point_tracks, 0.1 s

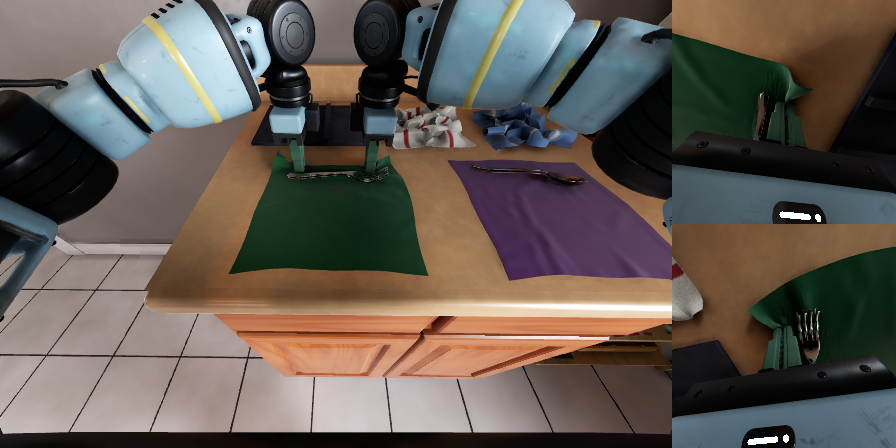R 69 -120 454, 0 64 76, -2 76 -64, 2. L -75 -123 457, -1 65 76, 5 -76 65, 2. Base. Head 0 49. Camera 1175, 0 -66 -75
0: (377.6, 100.8, 0.363)
1: (368.6, 160.5, 0.462)
2: (369.4, 166.9, 0.447)
10: (289.6, 100.2, 0.365)
11: (299.0, 159.7, 0.464)
12: (297.3, 166.0, 0.450)
base: (0.000, 0.000, 0.000)
head: (0.001, 0.848)

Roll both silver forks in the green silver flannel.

0: (379.0, 97.8, 0.351)
1: (369.1, 157.1, 0.454)
2: (370.0, 164.9, 0.439)
10: (288.3, 98.2, 0.354)
11: (297.9, 157.5, 0.456)
12: (296.5, 163.8, 0.444)
head: (0.003, 0.848)
